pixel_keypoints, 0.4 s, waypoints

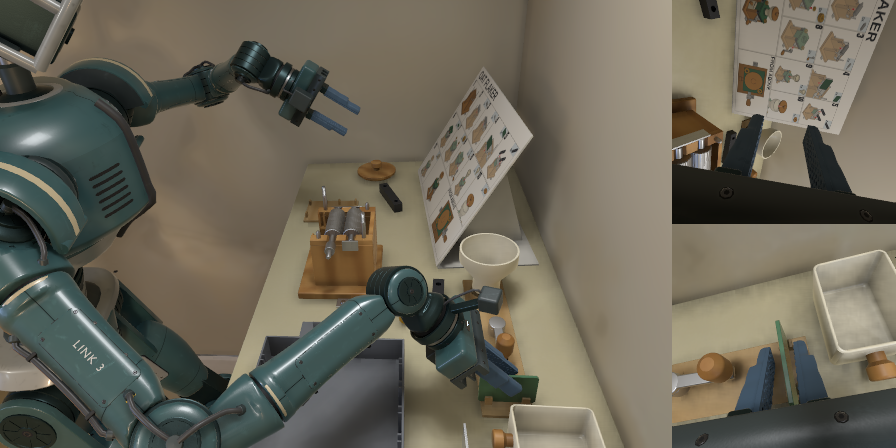R 233 208 713, 76 60 27, -12 52 -84, 20. L 22 -202 1017, 86 47 17, 49 -71 -51, 40. Base. Camera 618, -8 -85 -52

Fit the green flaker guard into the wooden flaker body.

R608656500669719488671736512 L456295500 B500500500
